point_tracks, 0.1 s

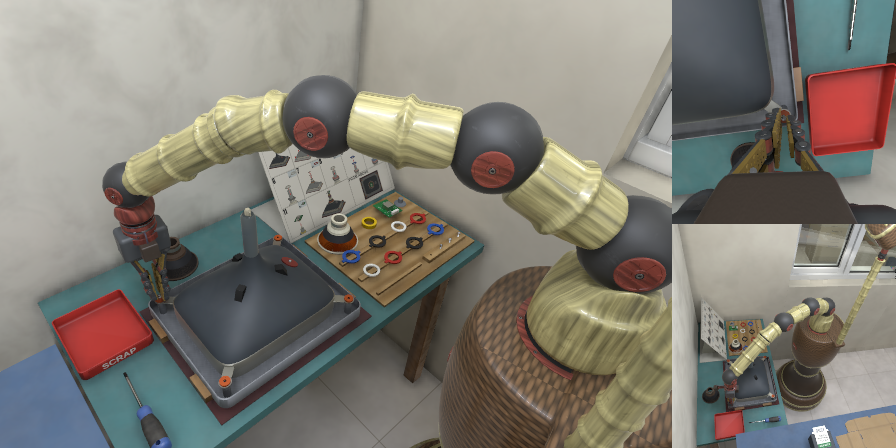R -389 144 1003, -6 77 63, -80 34 -49, 8. Base. Camera 834, 5 -77 -63
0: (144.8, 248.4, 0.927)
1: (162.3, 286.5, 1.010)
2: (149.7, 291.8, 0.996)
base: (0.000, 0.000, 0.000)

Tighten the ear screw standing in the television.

0: (146.6, 248.0, 0.929)
1: (162.7, 288.7, 1.005)
2: (153.2, 289.0, 1.003)
